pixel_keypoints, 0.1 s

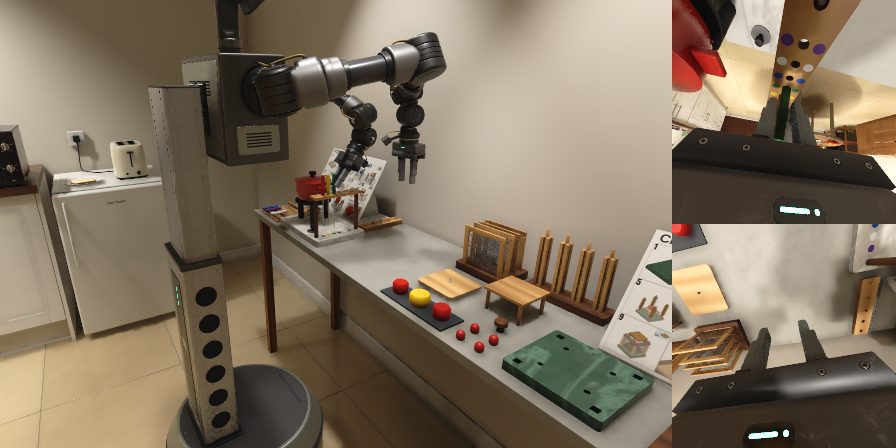R 239 -152 1374, 1 94 33, -57 -27 78, 40. L -1 -151 1515, -51 86 -5, 55 28 -79, 21. Base. Camera 587, 0 -94 -33

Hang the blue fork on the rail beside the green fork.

R571378500 L516395500504438497496435503 B500500500
